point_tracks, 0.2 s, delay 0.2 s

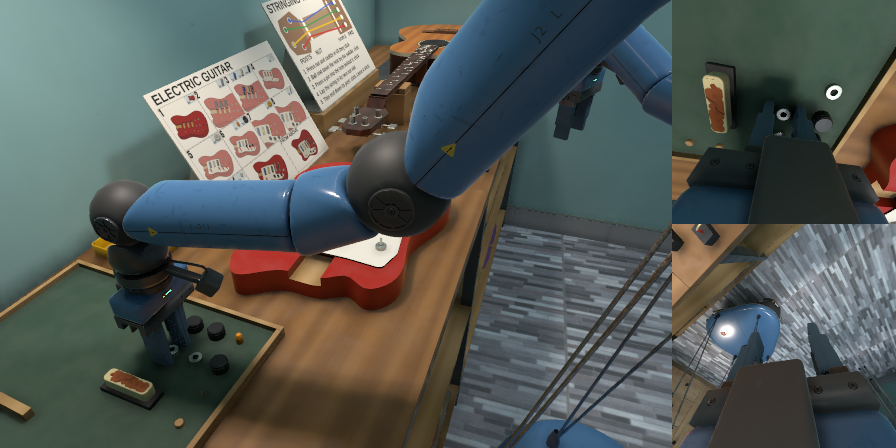R 495 -203 1019, 4 83 55, 75 -39 54, 60. L -232 172 677, 4 83 55, 40 -52 75, 27. Base. Camera 529, -4 -83 -55
0: (582.8, 70.1, 0.952)
1: (559.5, 132.7, 0.997)
2: (577.8, 121.8, 1.040)
10: (148.1, 280.1, 0.610)
11: (180.8, 333.8, 0.695)
12: (158.8, 357.6, 0.659)
base: (0.000, 0.000, 0.000)

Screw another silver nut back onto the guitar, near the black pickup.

0: (582.7, 70.0, 0.952)
1: (559.4, 132.7, 0.997)
2: (577.7, 121.8, 1.040)
10: (148.5, 280.0, 0.610)
11: (175.1, 340.3, 0.684)
12: (165.8, 350.5, 0.669)
